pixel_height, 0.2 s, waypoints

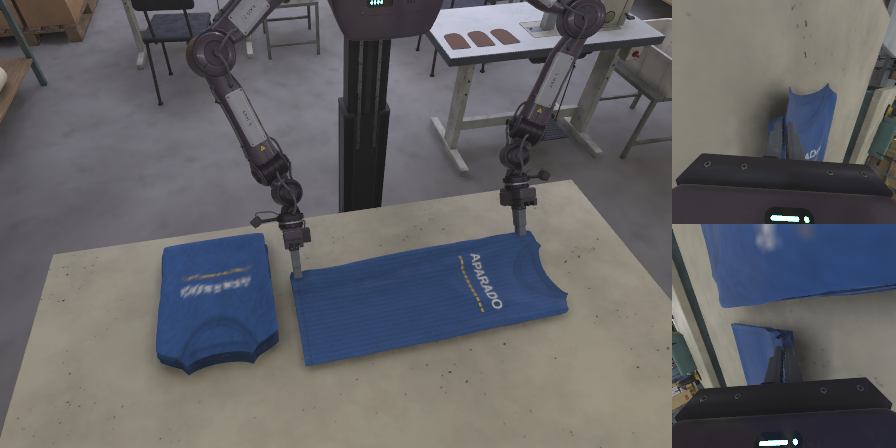R -106 948 713, 12 76 -64, -13 65 75, 3. L 503 946 852, 12 76 -64, 14 -65 -75, 5. Base. Camera 1000, -1 73 68, 100 1 0

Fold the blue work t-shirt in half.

R297272045499500500499 L518230047498500500499 B500500500
